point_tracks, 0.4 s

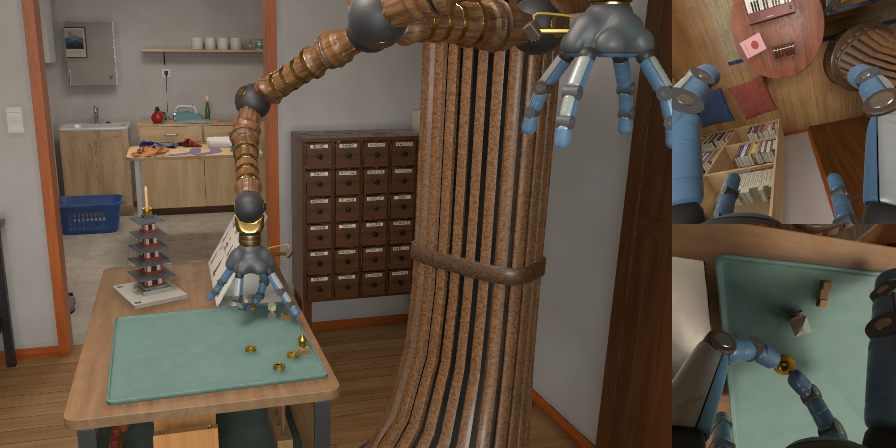R -231 227 1831, -1 97 26, -40 23 -89, 21, tips 0 -20 163, 135 0 167, 0 21 163, -134 0 167. L 392 -141 1003, -1 97 25, -72 -18 67, 195, tips 0 110 179, 110 0 179, 0 -110 179, -110 0 179. Base. Camera 721, 1 -97 -25
0: (249.7, 264.1, 1.801)
1: (254.5, 303.1, 1.850)
2: (246.9, 308.2, 1.813)
3: (0.000, -0.020, 0.163)
4: (0.135, 0.000, 0.167)
5: (0.000, 0.021, 0.163)
6: (-0.134, 0.000, 0.167)
10: (604.3, 46.8, 0.973)
11: (530.2, 123.6, 1.076)
12: (671.3, 135.9, 0.931)
13: (0.000, 0.110, 0.179)
14: (0.110, 0.000, 0.179)
15: (0.000, -0.110, 0.179)
16: (-0.110, 0.000, 0.179)
base: (0.000, 0.000, 0.000)

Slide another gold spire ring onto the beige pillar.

0: (249.3, 258.3, 1.796)
1: (252.8, 298.5, 1.838)
2: (247.9, 301.7, 1.815)
3: (0.000, -0.015, 0.160)
4: (0.129, 0.000, 0.171)
5: (0.000, 0.012, 0.158)
6: (-0.131, 0.000, 0.170)
10: (604.3, 46.7, 0.973)
11: (530.3, 123.6, 1.076)
12: (671.4, 135.8, 0.931)
